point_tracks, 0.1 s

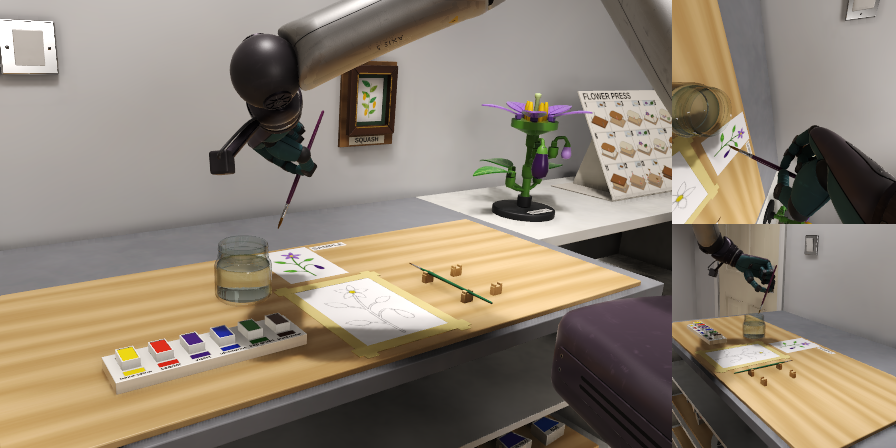R -47 -74 862, 53 51 68, -66 -26 71, 0, tips 18 37 106, 19 53 108, 7 44 65, -10 42 58, -21 40 53. Base. Camera 359, 4 -96 -28
0: (248.8, 117.9, 0.780)
1: (306.0, 172.3, 0.855)
2: (297.2, 169.5, 0.869)
3: (0.018, 0.037, 0.106)
4: (0.019, 0.053, 0.108)
5: (0.007, 0.044, 0.065)
6: (-0.010, 0.042, 0.058)
7: (-0.021, 0.040, 0.053)
base: (0.000, 0.000, 0.000)

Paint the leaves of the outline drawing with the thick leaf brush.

0: (224.8, 120.1, 0.777)
1: (284.6, 173.8, 0.852)
2: (275.9, 170.9, 0.866)
3: (0.018, 0.040, 0.105)
4: (0.020, 0.049, 0.106)
5: (0.006, 0.044, 0.065)
6: (-0.011, 0.043, 0.057)
7: (-0.020, 0.040, 0.054)
